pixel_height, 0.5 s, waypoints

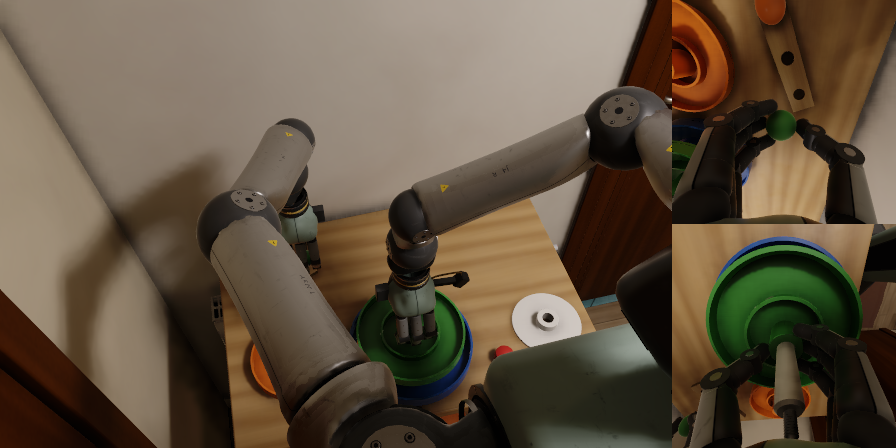R 45 999 531, -1 100 -3, 20 -2 -98, 35, tips 0 -25 144, 23 19 145, 0 28 147, -23 17 145. L -150 1006 689, 0 100 -4, -14 4 99, 31, tips 0 22 144, 23 -16 145, 0 -27 147, -23 -16 145. Base. Camera 1101, -7 80 60, 100 8 0

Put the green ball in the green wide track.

R424307138500500500509t500493500i500508501m500505500r500508501 L340282123486518499485t500492497i500500500m500513497r500500500 B500500500
